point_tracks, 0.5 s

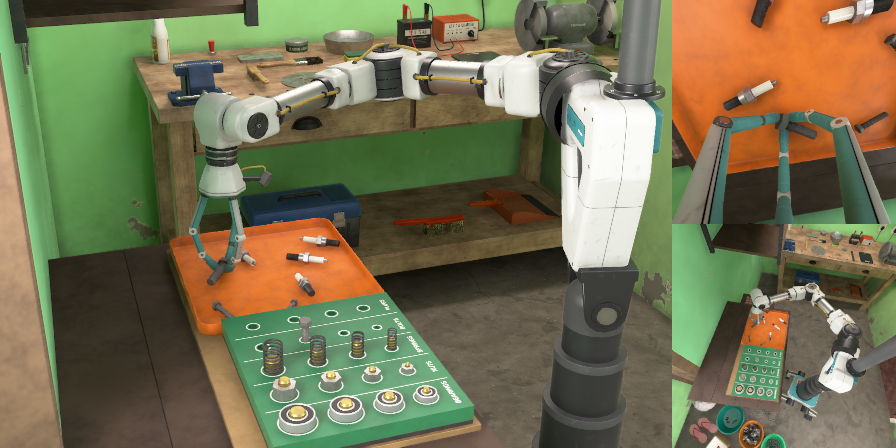R -214 77 1737, -2 94 34, -34 31 -89, 15, tips 0 -14 199, 12 6 199, -13 7 199. Base. Camera 825, -1 -91 -41
0: (221.8, 204.1, 1.697)
1: (227.1, 260.2, 1.753)
2: (219.0, 266.7, 1.722)
3: (0.000, -0.014, 0.199)
4: (0.012, 0.006, 0.199)
5: (-0.013, 0.007, 0.199)
base: (0.000, 0.000, 0.000)

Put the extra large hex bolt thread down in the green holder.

0: (221.0, 192.8, 1.687)
1: (224.8, 250.9, 1.737)
2: (220.0, 254.6, 1.719)
3: (0.000, -0.006, 0.196)
4: (-0.002, -0.001, 0.194)
5: (0.000, 0.002, 0.195)
